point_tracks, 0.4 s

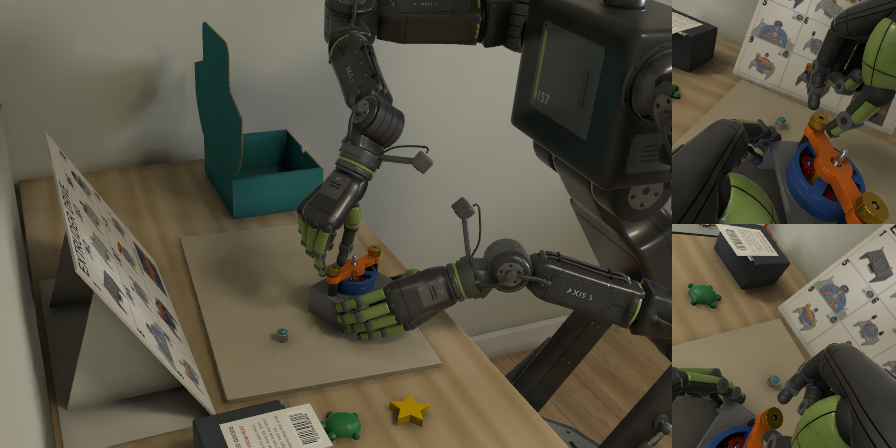R -5 59 1185, -4 87 49, -66 34 -67, 15, tips 15 26 124, 15 69 126, 7 44 74, -10 40 66, -22 39 59. L 50 113 1227, -65 17 74, 68 -32 66, 96, tips 16 15 121, 22 -111 120, 5 -111 124, -11 -103 122, -28 -104 103. Base. Camera 1529, 5 -88 -48
0: (335.1, 190.9, 1.127)
1: (339.3, 257.5, 1.197)
2: (323.8, 266.2, 1.173)
3: (0.015, 0.026, 0.124)
4: (0.015, 0.069, 0.126)
5: (0.007, 0.044, 0.074)
6: (-0.010, 0.040, 0.066)
7: (-0.022, 0.039, 0.059)
10: (422.8, 286.9, 1.137)
11: (390.3, 281.9, 1.265)
12: (342.0, 309.9, 1.188)
13: (0.016, 0.015, 0.121)
14: (0.022, -0.111, 0.120)
15: (0.005, -0.111, 0.124)
16: (-0.011, -0.103, 0.122)
17: (-0.028, -0.104, 0.103)
base: (0.000, 0.000, 0.000)

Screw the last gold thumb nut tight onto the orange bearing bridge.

0: (333.5, 190.2, 1.126)
1: (332.2, 255.5, 1.199)
2: (328.3, 267.6, 1.168)
4: (0.016, 0.069, 0.125)
5: (0.006, 0.044, 0.074)
6: (-0.010, 0.040, 0.065)
7: (-0.021, 0.039, 0.059)
10: (422.6, 287.2, 1.137)
11: (390.2, 281.9, 1.265)
12: (342.0, 310.4, 1.188)
13: (0.014, 0.003, 0.123)
14: (0.020, -0.097, 0.125)
15: (0.005, -0.098, 0.126)
16: (-0.011, -0.102, 0.122)
